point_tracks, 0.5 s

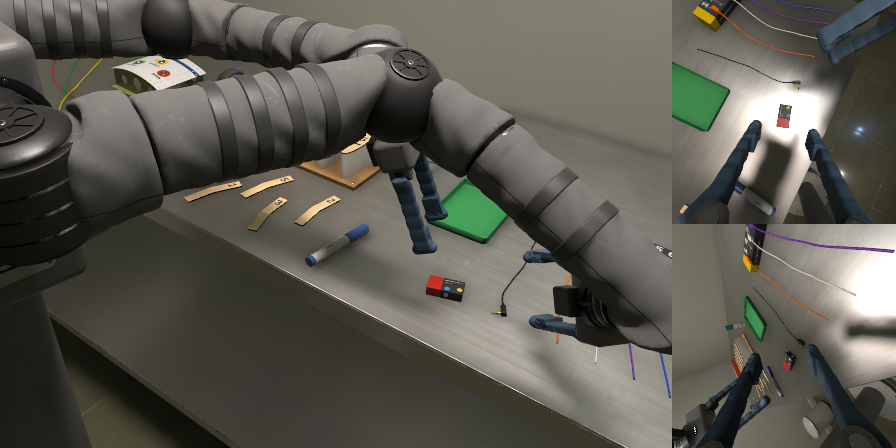R 272 86 849, -15 3 99, 9 100 -1, 70. L 135 4 928, 33 82 46, -31 55 -77, 70. Camera 656, 2 -81 -58
0: (590.7, 295.7, 0.730)
1: (537.8, 254.2, 0.849)
2: (544.2, 321.8, 0.848)
10: (404.4, 153.0, 0.873)
11: (421.8, 243.5, 0.893)
12: (434.0, 208.8, 0.963)

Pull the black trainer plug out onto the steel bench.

0: (594.4, 292.7, 0.723)
1: (540.1, 251.2, 0.842)
2: (546.5, 319.4, 0.841)
10: (404.2, 147.7, 0.868)
11: (421.1, 239.0, 0.888)
12: (433.4, 204.7, 0.958)
